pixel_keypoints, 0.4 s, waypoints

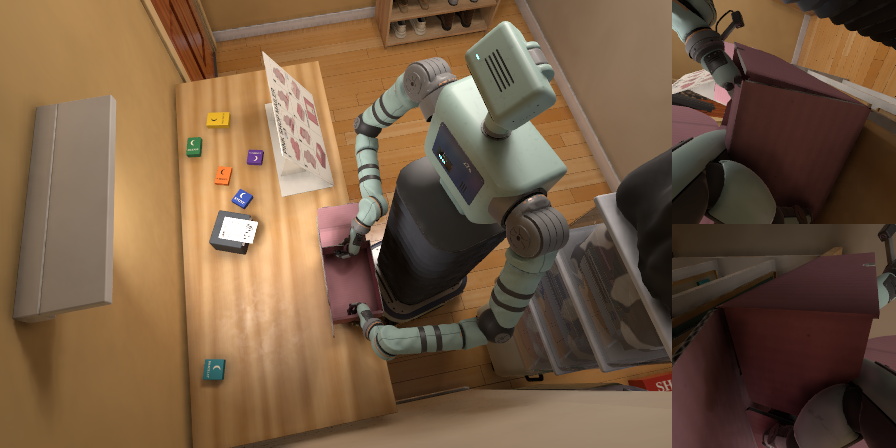R 10 90 1339, -69 27 67, 6 95 -32, 0, tips 10 30 104, 17 39 104, 2 41 104. L 53 291 1259, -47 36 81, 18 93 -31, 8, tips 13 -25 105, 17 -44 103, 4 -46 103. Base. Camera 1300, -2 -38 -93

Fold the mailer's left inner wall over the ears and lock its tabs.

R528528508501535506501544506t507531484i498481489m502492496 L537629502517644502515634500t504466484i499514493m500505497 B500500500
